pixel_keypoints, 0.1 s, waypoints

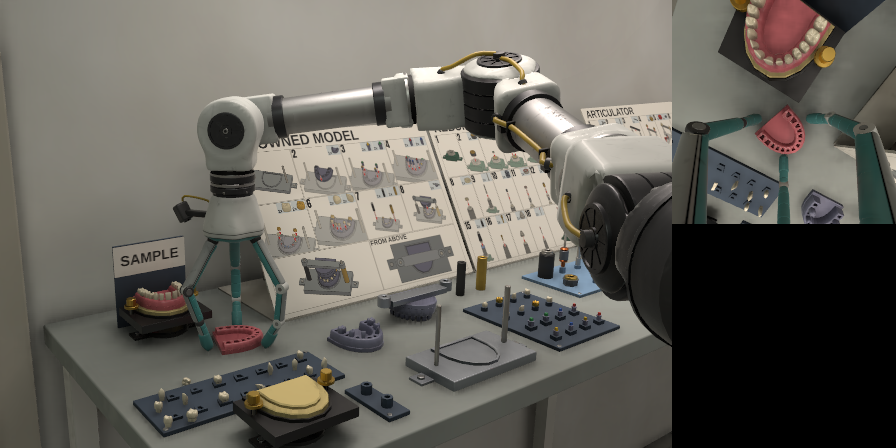R -139 156 1014, -1 97 25, 79 -15 60, 77, tips 0 -45 199, 39 23 199, -39 22 199. Base. Camera 417, 1 -97 -25

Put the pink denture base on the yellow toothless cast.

R399541501377673506425653495t500511500i490494500m510495500
